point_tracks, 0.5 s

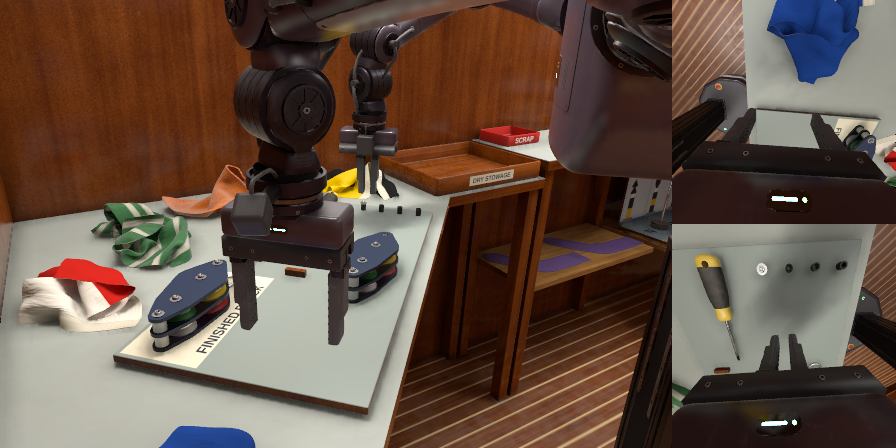R 65 -76 1037, 0 93 36, 97 9 -22, 13. L -43 95 490, 0 93 37, -96 -11 26, 79. Base. Camera 416, 0 -93 -37
0: (368.0, 127.8, 0.994)
1: (358.6, 185.6, 1.041)
2: (374.4, 186.8, 1.034)
10: (286.5, 204.3, 0.445)
11: (243.7, 312.8, 0.503)
12: (339.6, 329.0, 0.477)
base: (0.000, 0.000, 0.000)

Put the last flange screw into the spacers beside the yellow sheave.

0: (364.7, 128.4, 1.091)
1: (356.3, 182.3, 1.131)
2: (370.3, 181.2, 1.139)
10: (286.4, 203.6, 0.445)
11: (243.7, 312.1, 0.503)
12: (339.5, 328.3, 0.477)
